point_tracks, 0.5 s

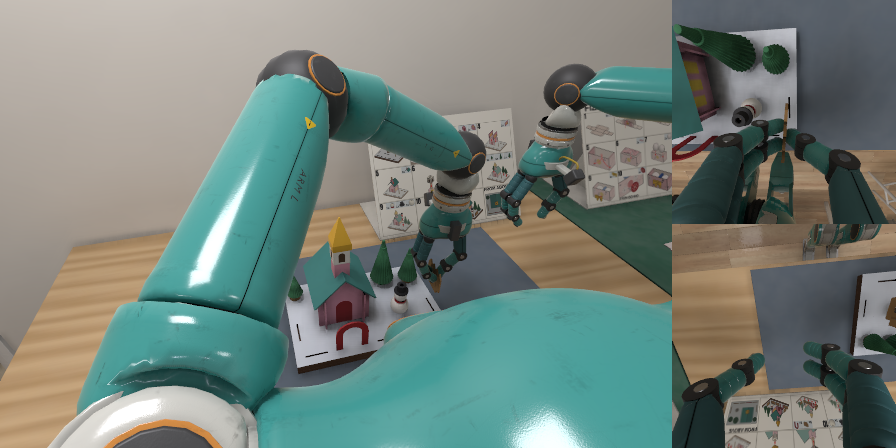R 372 -20 717, 3 81 58, -98 14 -15, 42, tips 0 -30 145, 12 29 147, -12 29 147. L 186 89 701, -2 83 56, 99 -6 13, 0, tips 0 8 145, 12 -6 146, -12 -7 146. Base. Camera 1429, -3 -82 -58
0: (546.9, 155.2, 0.648)
1: (542.4, 210.3, 0.722)
2: (513.6, 214.6, 0.713)
3: (0.000, -0.030, 0.145)
4: (0.012, 0.029, 0.147)
5: (-0.012, 0.029, 0.147)
10: (445.9, 216.7, 0.634)
11: (439.0, 269.7, 0.702)
12: (428.9, 270.5, 0.699)
13: (0.000, 0.008, 0.145)
14: (0.012, -0.006, 0.146)
15: (-0.012, -0.007, 0.146)
base: (0.000, 0.000, 0.000)

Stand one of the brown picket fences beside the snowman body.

0: (546.9, 155.1, 0.648)
1: (542.4, 210.2, 0.722)
2: (513.5, 214.6, 0.713)
10: (444.2, 238.3, 0.666)
11: (437.4, 286.7, 0.735)
12: (428.1, 288.2, 0.731)
13: (0.000, -0.004, 0.138)
14: (0.012, 0.005, 0.141)
15: (-0.012, 0.004, 0.141)
